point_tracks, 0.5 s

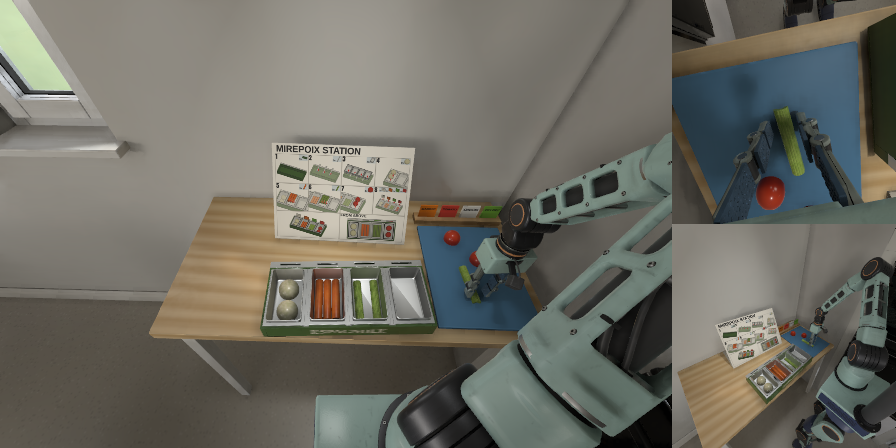R 379 174 748, -1 68 74, -100 3 -4, 36. Base. Camera 1580, 0 -67 -74
0: (497.7, 262.6, 0.659)
1: (488.4, 288.1, 0.749)
2: (467.8, 288.9, 0.747)
base: (0.000, 0.000, 0.000)

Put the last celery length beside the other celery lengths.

0: (494.6, 266.2, 0.671)
1: (482.1, 291.0, 0.760)
2: (469.5, 291.5, 0.759)
